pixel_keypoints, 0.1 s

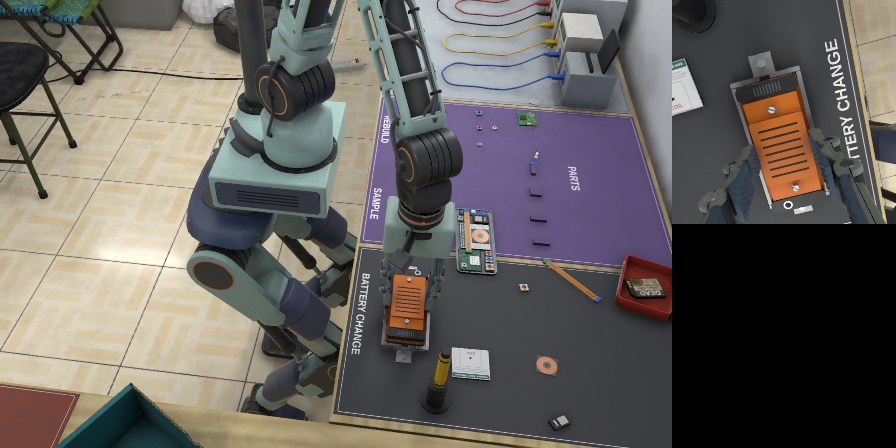R 116 111 1017, -1 70 72, -99 -10 9, 51. Base. Camera 856, 0 -70 -72

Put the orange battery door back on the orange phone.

R579529504592609504551602503 B500500500
